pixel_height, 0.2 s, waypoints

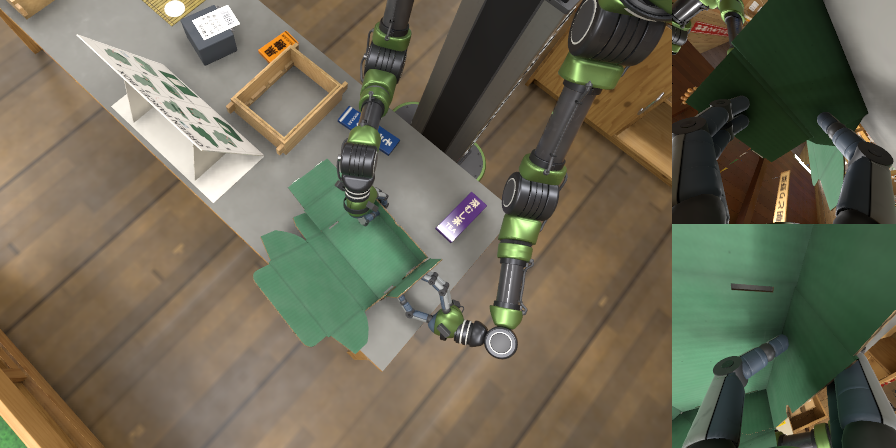R 164 1145 374, 47 88 3, 50 -30 81, 0, tips 0 -3 141, 12 14 145, -12 9 143. L 240 1088 165, -69 -13 71, -55 74 -40, 76, tips 0 47 145, 12 -46 146, -12 -47 146. Base. Camera 1167, 5 96 28, 100 -5 0

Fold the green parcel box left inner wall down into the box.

R377211020502498497500t500523485i500479490m500483492 L413286079500499500501t500500500i500499500m500499500 B500500500
